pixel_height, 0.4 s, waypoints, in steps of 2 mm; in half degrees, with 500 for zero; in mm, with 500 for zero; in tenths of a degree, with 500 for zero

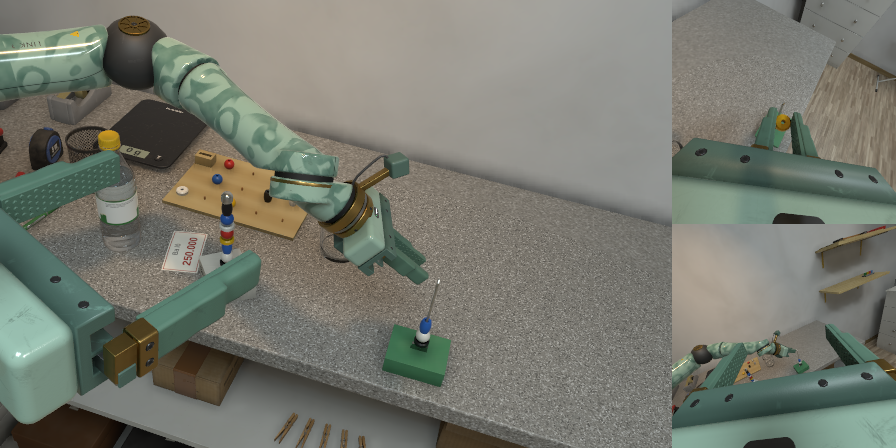R -72 252 290, 63 7 77, 77 3 -63, 110. L 171 597 636, 76 64 1, 2 0 -100, 21. Base. Camera 1699, 7 64 76, 99 -11 0

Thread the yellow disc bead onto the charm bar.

R163219723 L441269548500499499494 B500500500
